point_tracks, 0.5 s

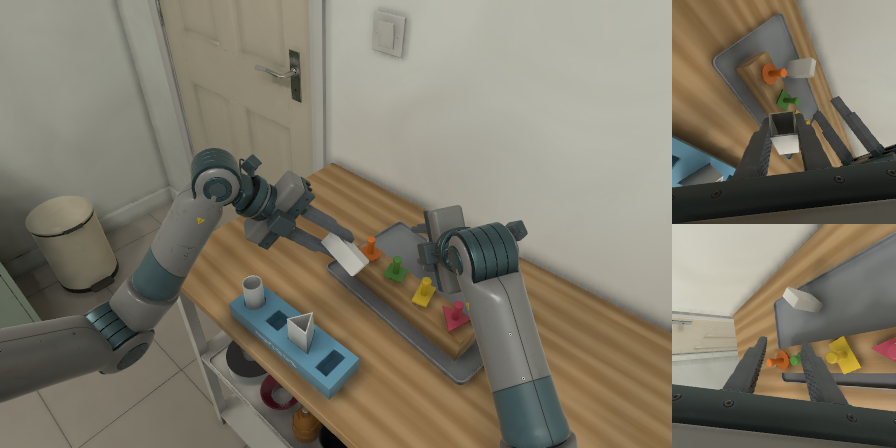R 162 39 810, -10 0 99, 19 98 2, 49. L 5 35 794, 72 41 56, 65 -68 -34, 32. Camera 719, 1 -76 -65
0: (443.8, 247.1, 0.690)
1: (417.7, 225.5, 0.809)
2: (424.8, 261.7, 0.811)
10: (286.9, 214.9, 0.727)
11: (347.4, 232.6, 0.785)
12: (328.8, 251.5, 0.803)

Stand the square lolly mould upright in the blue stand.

0: (443.5, 238.1, 0.739)
1: (420.2, 227.0, 0.861)
2: (443.4, 245.4, 0.858)
10: (253.7, 236.8, 0.678)
11: (310.8, 257.1, 0.757)
12: (292.1, 258.4, 0.781)
